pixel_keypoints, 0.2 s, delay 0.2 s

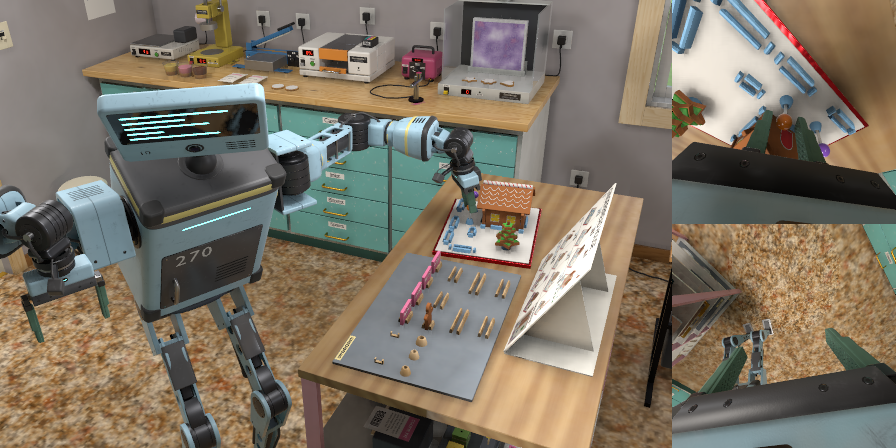R -491 184 1256, 4 87 49, -83 30 -47, 110. L 396 -55 1988, 25 83 50, -18 -47 86, 32. Base. Camera 1012, -4 -87 -49

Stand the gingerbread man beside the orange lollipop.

R222565500 L626399487629446487635458487 B500500500
